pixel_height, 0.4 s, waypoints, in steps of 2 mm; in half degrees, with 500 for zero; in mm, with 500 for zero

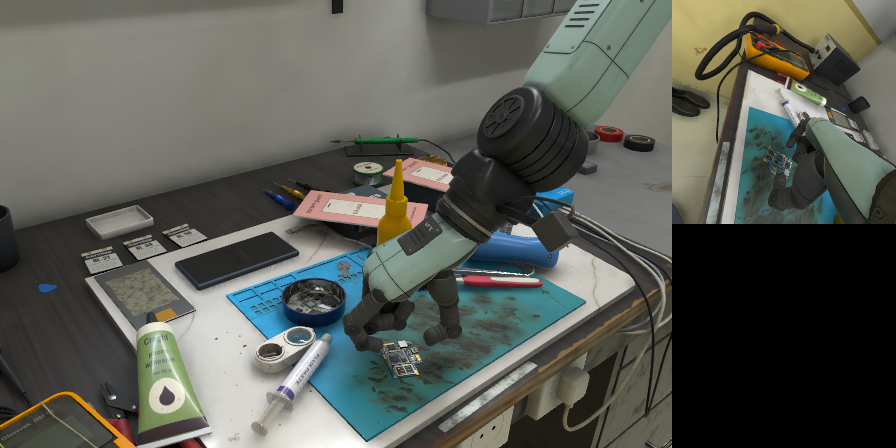R 70 386 473, 0 100 0, -98 0 -22, 26, tips 16 18 107, 17 75 108, 6 44 74, -10 40 66, -21 39 60. Camera 1159, 0 46 89, 100 -1 0

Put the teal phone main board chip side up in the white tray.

R400365376500500500501t500500499i500500500m500500500r500500500l500500500
